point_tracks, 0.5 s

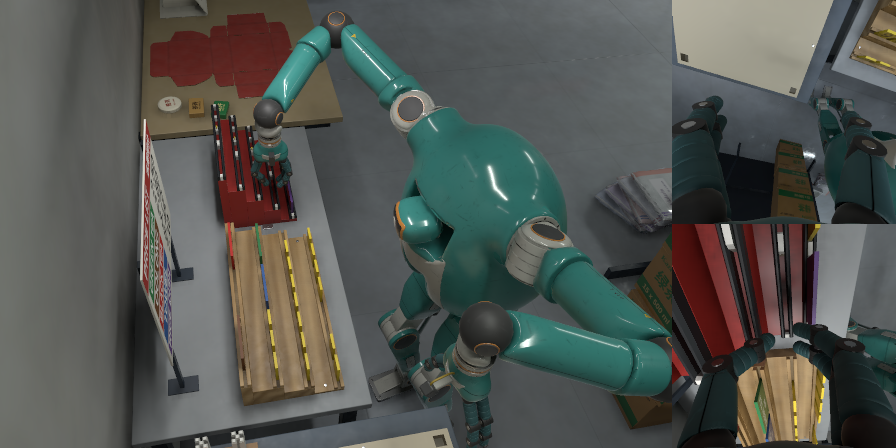R -174 -119 1629, -3 64 77, 99 -11 13, 19, tips 0 -19 146, 12 18 147, -12 18 147. L 194 296 982, -4 66 75, -43 -69 58, 126, tips 0 75 145, 12 -74 147, -12 -74 147. Base. Camera 2083, 4 -65 -76
0: (269.4, 147.5, 1.537)
1: (264.5, 180.4, 1.626)
2: (278.7, 179.1, 1.632)
3: (0.000, -0.019, 0.146)
4: (0.012, 0.018, 0.147)
5: (-0.012, 0.018, 0.147)
10: (467.2, 367.2, 0.892)
11: (429.2, 364.7, 1.025)
12: (476.9, 441.5, 0.940)
13: (0.000, 0.075, 0.145)
14: (0.012, -0.074, 0.147)
15: (-0.012, -0.074, 0.147)
base: (0.000, 0.000, 0.000)

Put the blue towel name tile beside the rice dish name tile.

0: (265.2, 180.7, 1.452)
1: (260.0, 213.8, 1.540)
2: (275.2, 212.3, 1.546)
3: (0.000, -0.020, 0.146)
10: (467.4, 367.4, 0.892)
11: (429.4, 364.8, 1.025)
12: (477.0, 441.6, 0.940)
